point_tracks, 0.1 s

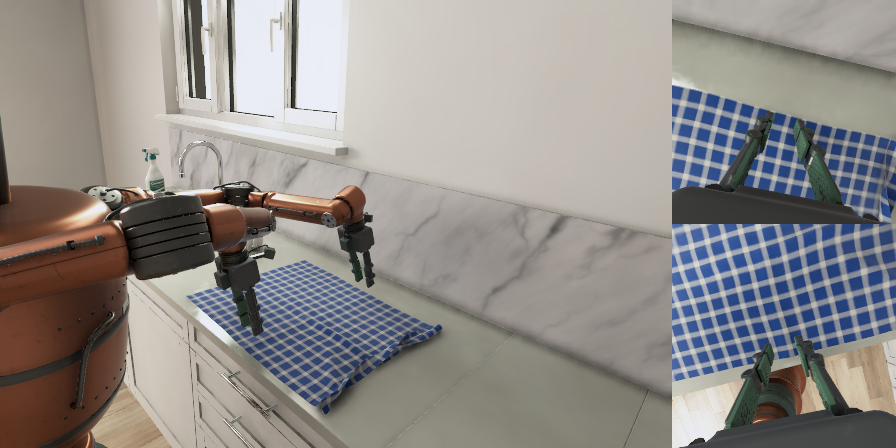R -208 240 1015, 11 89 44, 69 25 -68, 39. L 86 165 1284, 19 85 49, 66 26 -71, 37. Camera 1524, 5 -95 -31
0: (239.5, 280.3, 0.962)
1: (243.3, 316.3, 1.035)
2: (256.7, 326.3, 0.995)
10: (356.6, 244.2, 1.225)
11: (369.6, 279.6, 1.264)
12: (356.5, 273.1, 1.304)

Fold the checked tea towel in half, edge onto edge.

0: (239.9, 292.4, 0.970)
1: (243.9, 327.2, 1.043)
2: (256.9, 337.7, 1.002)
10: (356.2, 254.4, 1.229)
11: (369.2, 289.5, 1.267)
12: (356.4, 282.7, 1.307)
